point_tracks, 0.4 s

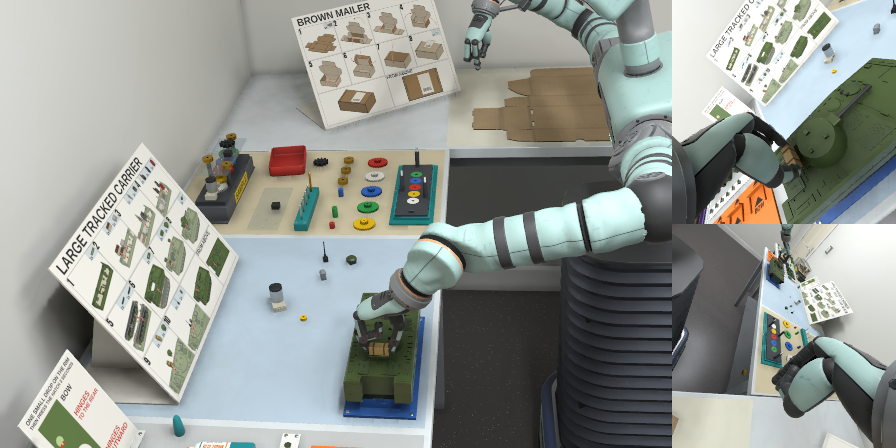R 327 -366 1933, 8 85 52, -65 44 -62, 0, tips 18 37 68, 15 40 104, 5 36 62. L 66 186 1270, 8 85 52, 98 1 -18, 13, tips 12 -22 104, 14 -57 105, 5 -38 53. Base. Camera 919, -9 -85 -52
0: (476.5, 13.7, 1.871)
1: (478.7, 63.2, 1.940)
2: (474.0, 66.0, 1.927)
3: (0.018, 0.037, 0.068)
4: (0.015, 0.040, 0.104)
5: (0.005, 0.036, 0.062)
10: (373.5, 280.6, 1.208)
11: (389.0, 345.5, 1.267)
12: (367.4, 344.7, 1.273)
13: (0.012, -0.022, 0.104)
14: (0.014, -0.057, 0.105)
15: (0.005, -0.038, 0.053)
base: (0.000, 0.000, 0.000)

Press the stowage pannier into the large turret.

0: (476.1, 13.9, 1.871)
1: (478.4, 63.3, 1.940)
2: (473.6, 66.1, 1.927)
3: (0.017, 0.037, 0.067)
4: (0.015, 0.039, 0.105)
10: (373.1, 286.8, 1.215)
11: (384.9, 350.7, 1.275)
12: (371.7, 350.3, 1.278)
13: (0.018, -0.060, 0.085)
14: (0.019, -0.021, 0.085)
